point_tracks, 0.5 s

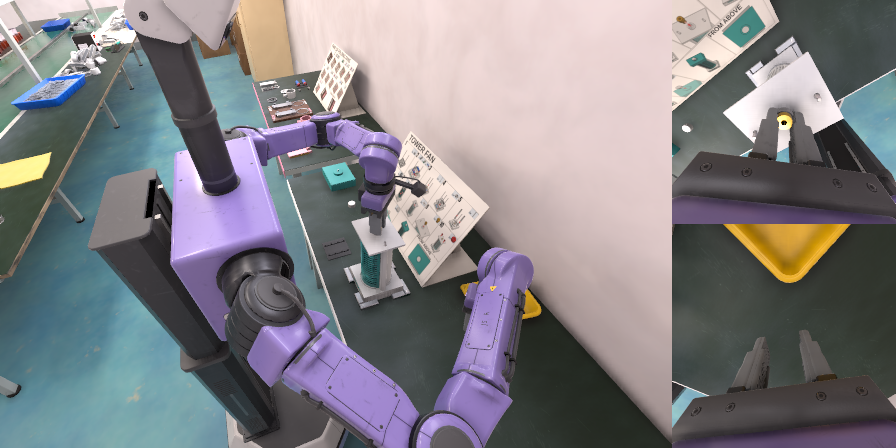R 328 238 747, 7 72 69, 90 26 -36, 39. L 105 5 817, 6 72 69, -46 64 -62, 18. Base. Camera 812, -7 -72 -69
0: (491.4, 297.2, 0.664)
1: (464.3, 322.0, 0.757)
2: (491.4, 331.6, 0.736)
10: (378.1, 187.0, 0.733)
11: (373.8, 230.0, 0.805)
12: (379.6, 220.2, 0.829)
base: (0.000, 0.000, 0.000)

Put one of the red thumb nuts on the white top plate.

0: (483.0, 329.2, 0.627)
1: (456.2, 347.3, 0.726)
2: (483.5, 366.2, 0.693)
10: (379.0, 166.9, 0.737)
11: (373.2, 213.7, 0.803)
12: (381.5, 200.5, 0.837)
